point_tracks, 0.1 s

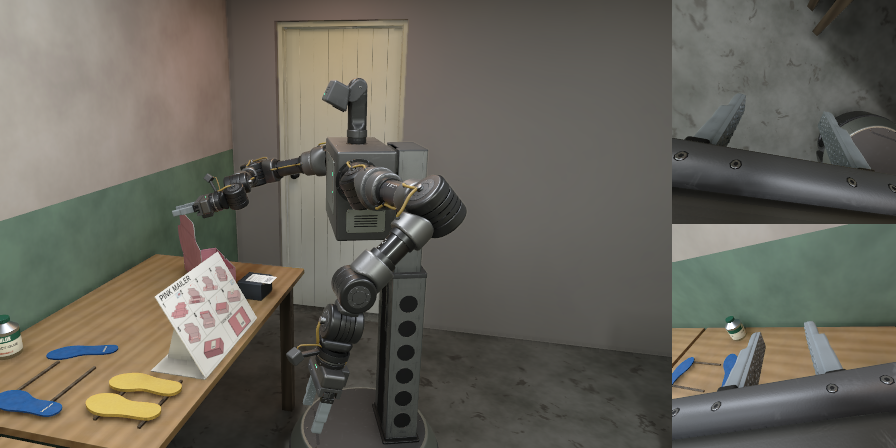R -545 -45 1734, -97 24 1, -6 -29 96, 45. L -48 395 1052, -29 94 20, -24 -28 93, 81. Base. Camera 816, 1 -96 -28
0: (210.8, 201.5, 1.733)
1: (174.9, 212.4, 1.703)
2: (179.4, 207.5, 1.765)
10: (328.4, 361.3, 1.028)
11: (307.4, 397.0, 1.099)
12: (316.9, 427.4, 1.005)
base: (0.000, 0.000, 0.000)

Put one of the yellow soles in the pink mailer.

0: (211.1, 201.3, 1.734)
1: (175.2, 212.2, 1.704)
2: (179.7, 207.3, 1.766)
10: (329.1, 360.6, 1.028)
11: (307.9, 396.6, 1.099)
12: (317.5, 426.8, 1.004)
base: (0.028, -0.001, -0.096)
